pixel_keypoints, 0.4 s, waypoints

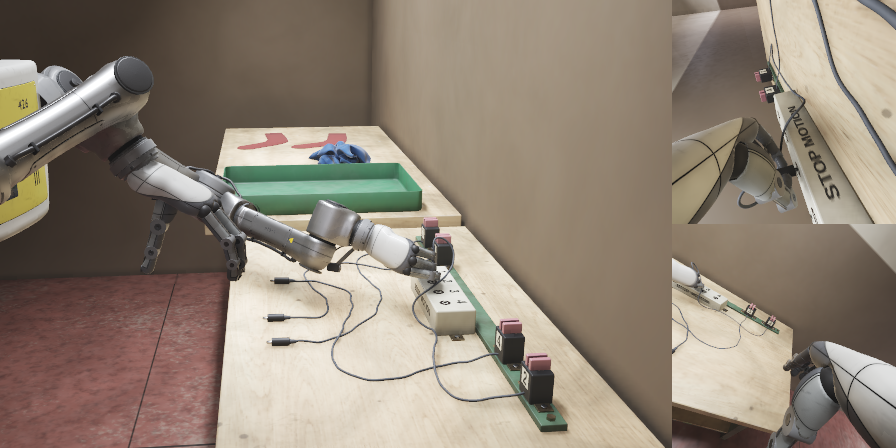R -193 55 1034, 0 96 29, 99 4 -13, 104, tips 9 -10 133, 25 112 135, 7 113 135, -11 113 131. L 197 97 1520, 84 30 45, -39 -23 89, 1, tips 18 -38 121, 19 -62 122, 7 -48 68, -11 -47 60. Base. Camera 599, 0 -96 -29

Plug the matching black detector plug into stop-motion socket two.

R353430500315556500402562500 L549555502595579501599582504t503472487i506525483m500500500r500500500 B500500500
